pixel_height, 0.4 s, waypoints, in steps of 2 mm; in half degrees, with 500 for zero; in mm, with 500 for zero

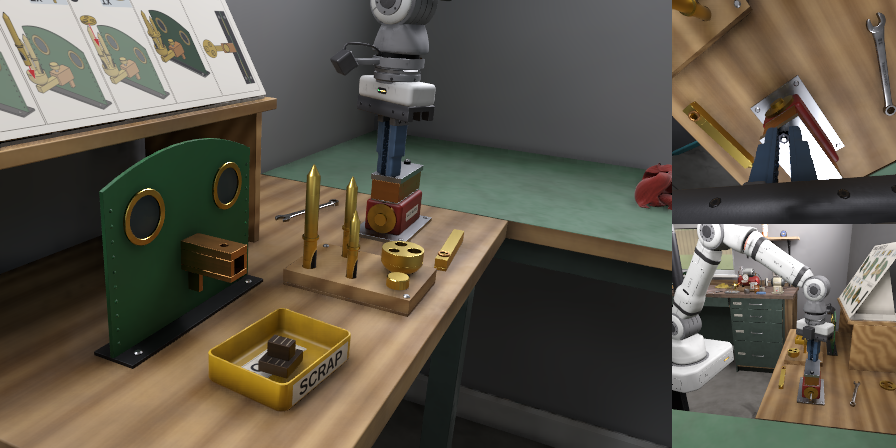R 88 206 857, 0 100 0, -57 0 82, 9. Camera 1132, 2 33 94, 100 -6 0

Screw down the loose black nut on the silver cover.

R388165463500611500491
